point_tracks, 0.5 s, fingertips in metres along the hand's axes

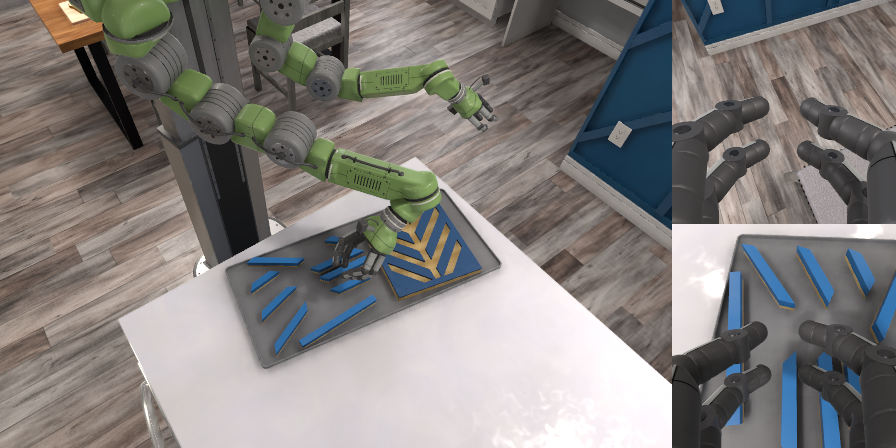R 24 104 1165, -64 70 31, -50 -69 51, 21, tips 18 -19 147, 18 19 147, -18 19 147, -18 -18 147. L 446 -315 1473, 72 29 63, 20 78 -59, 21, tips 18 19 146, 18 -19 147, -18 -19 147, -18 19 147. Base. Camera 1108, 1 -60 -80
0: (379.5, 231.8, 1.128)
1: (349.8, 273.9, 1.155)
2: (340.7, 260.8, 1.176)
3 thumb: (0.018, -0.019, 0.147)
4 index: (0.018, 0.019, 0.147)
5 middle: (-0.018, 0.019, 0.147)
6 ring: (-0.018, -0.018, 0.147)
10: (462.9, 98.7, 1.398)
11: (488.2, 121.3, 1.461)
12: (483.0, 112.1, 1.486)
13 thumb: (0.018, 0.019, 0.146)
14 index: (0.018, -0.019, 0.147)
15 middle: (-0.018, -0.019, 0.147)
16 ring: (-0.018, 0.019, 0.147)
base: (0.000, 0.000, 0.000)

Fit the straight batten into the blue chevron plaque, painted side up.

0: (379.6, 231.4, 1.128)
1: (350.0, 273.6, 1.155)
2: (340.8, 260.4, 1.177)
6 ring: (-0.018, -0.019, 0.147)
10: (462.6, 98.3, 1.398)
11: (488.0, 120.9, 1.462)
12: (482.7, 111.7, 1.486)
base: (0.052, -0.072, 0.061)
